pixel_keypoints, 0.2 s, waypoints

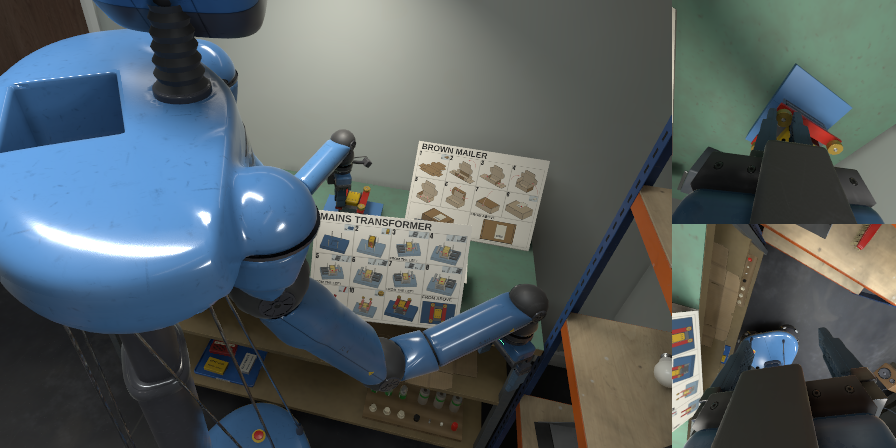R 371 325 1084, -4 76 65, 38 62 -69, 94. L 13 -79 1576, -4 76 65, -18 -65 74, 22. Base. Camera 1936, 4 -76 -65

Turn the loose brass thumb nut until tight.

R675663500 L504418500504461495502466505 B500500500
